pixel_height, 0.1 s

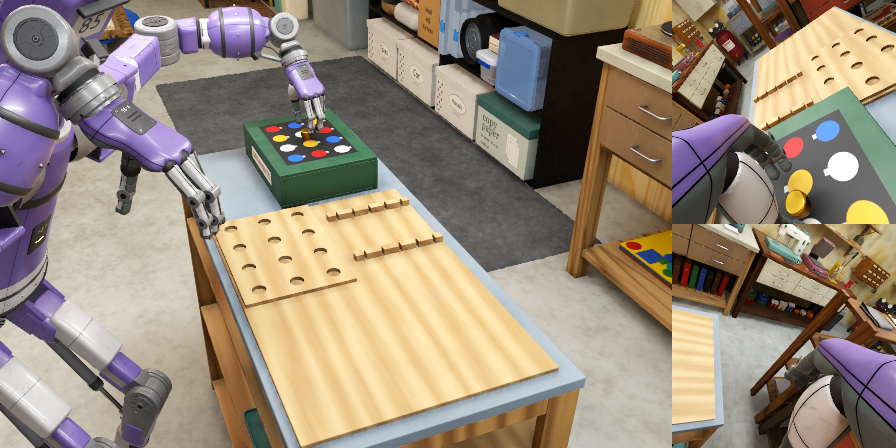R -201 417 700, 0 100 0, 96 0 -29, 96, tips 15 -12 123, 21 106 124, 4 106 125, -13 107 122. L -87 697 1564, 1 100 1, -55 0 84, 51, tips 15 -14 125, 24 -80 125, 6 -80 126, -10 -40 65. Base. Camera 825, -1 53 85, 100 2 0

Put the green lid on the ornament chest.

R167211408 L299111164500500500518t500509500i500491500m500491500r500500500 B500500500
